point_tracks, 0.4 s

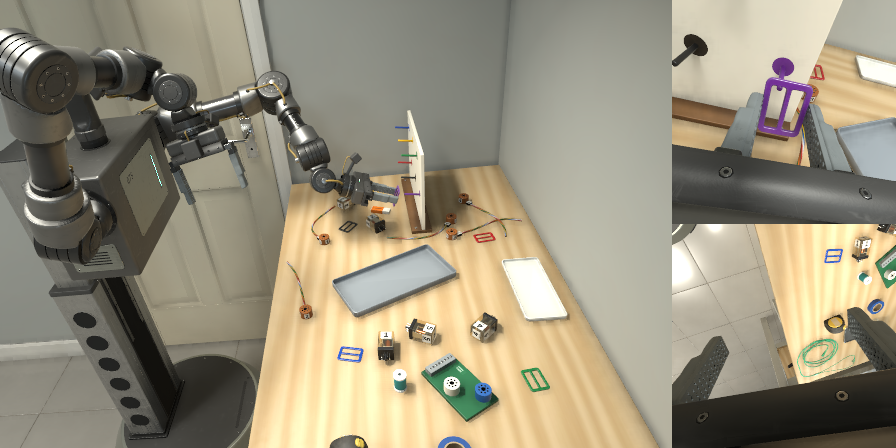R -248 -70 1035, 31 90 30, 95 -28 -16, 110. L 164 -84 1439, 97 19 15, 2 56 -83, 39. Base. Camera 879, -11 -82 -56
0: (192.5, 133.9, 1.000)
1: (187.3, 198.0, 1.046)
2: (244.1, 180.1, 1.025)
10: (351.6, 185.7, 1.421)
11: (392.8, 199.4, 1.415)
12: (390.5, 189.0, 1.464)
base: (0.000, 0.000, 0.000)

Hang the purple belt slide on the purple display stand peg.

0: (192.1, 133.9, 0.999)
1: (187.0, 198.0, 1.045)
2: (243.8, 180.0, 1.024)
10: (354.5, 186.2, 1.424)
11: (395.4, 199.3, 1.420)
12: (393.8, 190.6, 1.460)
